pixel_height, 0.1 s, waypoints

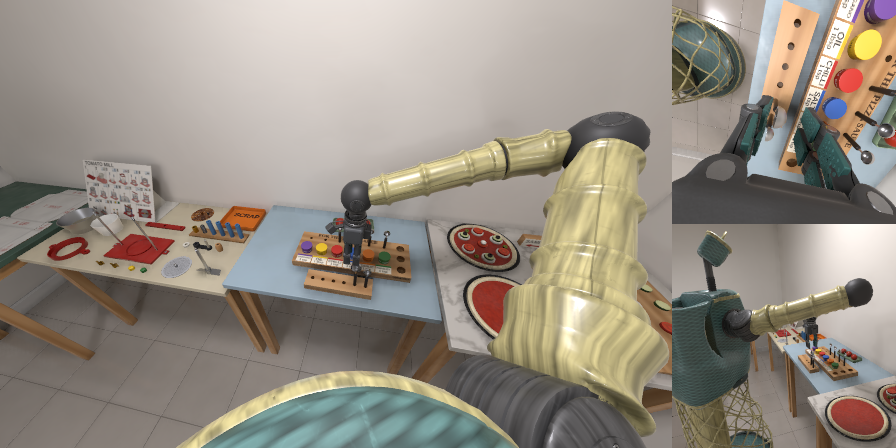R 55 567 493, 0 100 1, 19 -1 98, 40. Base. Head -24 41. Camera 741, 0 66 75, 100 0 0

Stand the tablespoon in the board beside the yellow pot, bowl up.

R352255170499500501500 B500500500 E504499
